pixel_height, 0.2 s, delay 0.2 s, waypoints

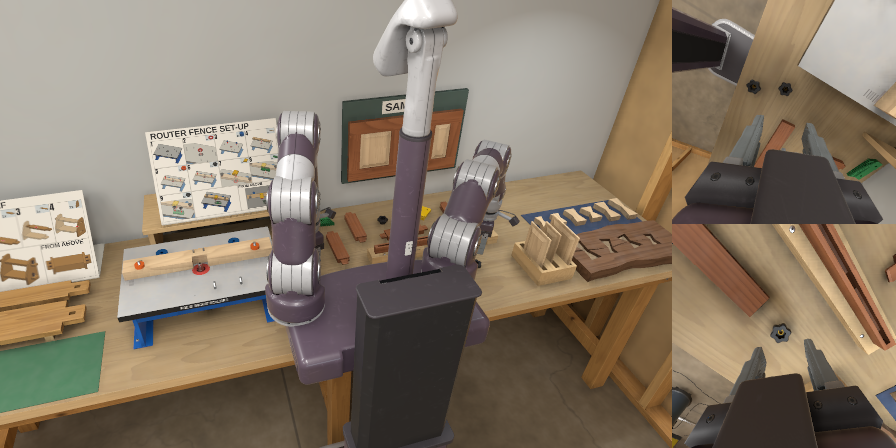R 502 1074 1319, -1 100 1, 27 -1 96, 56. L -72 952 1085, 0 100 1, -56 -1 83, 56. Base. Camera 1173, 0 60 80, 100 -1 0

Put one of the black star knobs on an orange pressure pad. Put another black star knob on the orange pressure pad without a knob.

R479244098500500500500 L307263215500500500500 B500499500
